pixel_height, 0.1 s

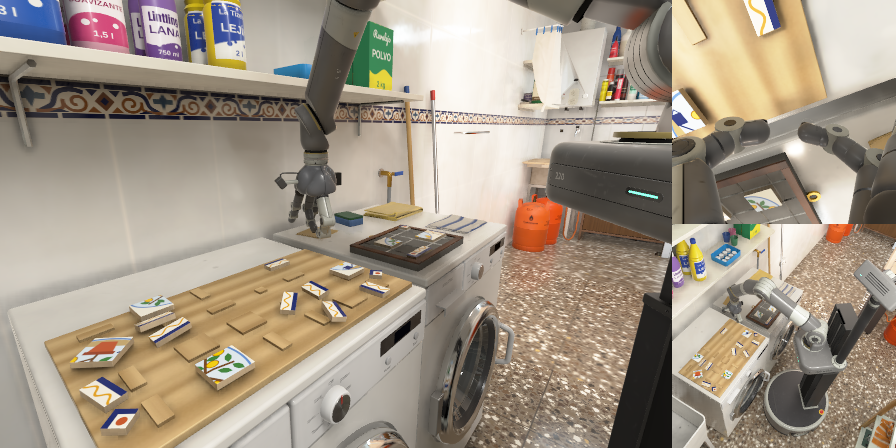R -51 252 830, -1 100 3, -40 -3 91, 27, tips 0 -26 158, 30 122 159, 0 24 160, -30 125 157. Base. Camera 324, 0 27 96, 100 1 0

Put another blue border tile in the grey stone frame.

R296239067499477500501t500500500i500504496m500500500r500500500 B500500500
